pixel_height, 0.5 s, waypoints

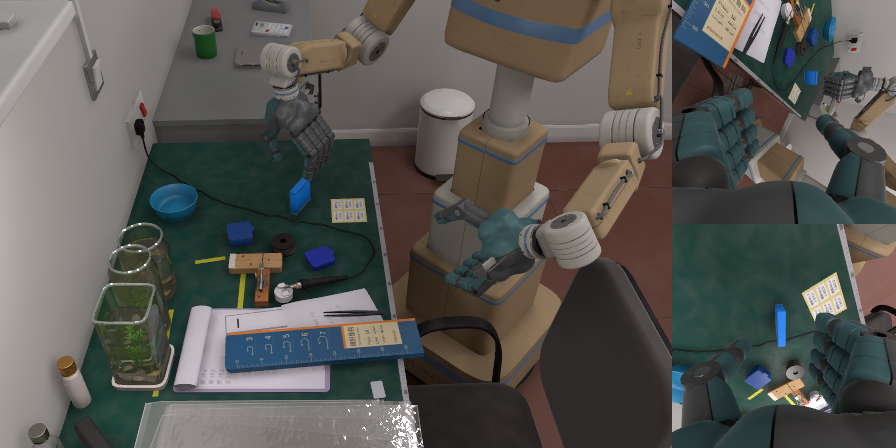R -97 921 1338, 11 99 -4, 88 -11 -47, 90, tips 0 -63 181, 43 53 184, 14 53 184, -14 53 184, -43 53 184. L 244 846 931, -53 59 61, -44 -81 40, 91, tips 0 62 181, 43 -54 184, 14 -54 184, -14 -54 184, -43 -54 184. Camera 1075, 0 65 76, 100 0 0

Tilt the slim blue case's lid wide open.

R297162141500500500478t500513500i500488500m500488500r500488500l500488500 L421199263538502535470t500486500i500513500m500513500r500513500l500513500
